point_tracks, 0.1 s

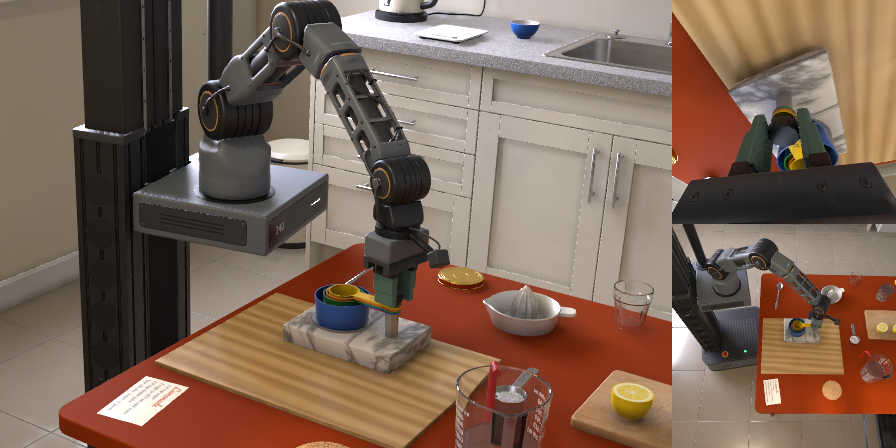R 91 110 1757, -3 94 35, -69 23 -68, 30. Base. Camera 818, 4 -94 -35
0: (397.0, 221.1, 1.716)
1: (403.3, 288.4, 1.774)
2: (382.5, 297.0, 1.740)
base: (0.000, 0.000, 0.000)

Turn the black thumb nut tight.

0: (396.4, 221.2, 1.716)
1: (396.6, 291.1, 1.764)
2: (388.2, 294.5, 1.750)
